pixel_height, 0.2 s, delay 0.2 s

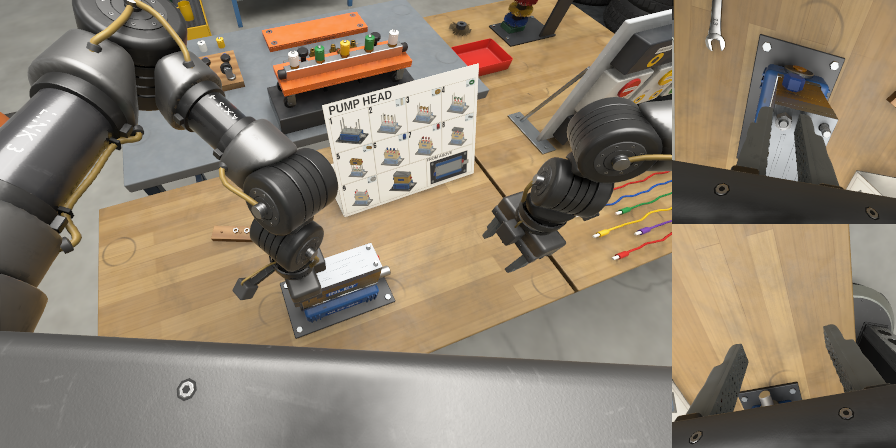R 327 566 265, -1 100 0, 35 1 -94, 68. L -63 573 192, 0 100 0, -37 0 93, 21. Base. Head 3 60. Camera 751, 0 87 50, 100 0 0

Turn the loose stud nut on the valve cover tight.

R500249184 L302285178500500500479 B500500500
